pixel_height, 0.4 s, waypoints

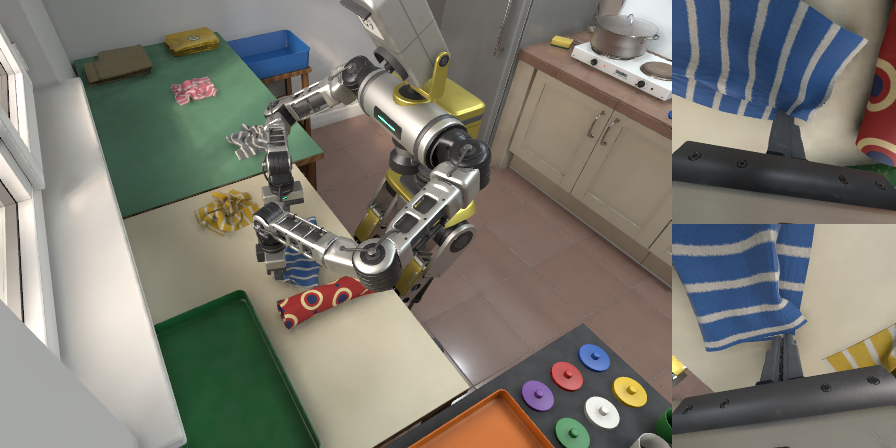R -148 905 898, 0 100 0, -97 0 -26, 2. L -148 905 692, 1 100 -1, 16 -1 -99, 0. Base. Camera 919, 0 72 70, 100 0 0

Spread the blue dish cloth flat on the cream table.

R284219012500500500504 L277271027500500500527 B500500500
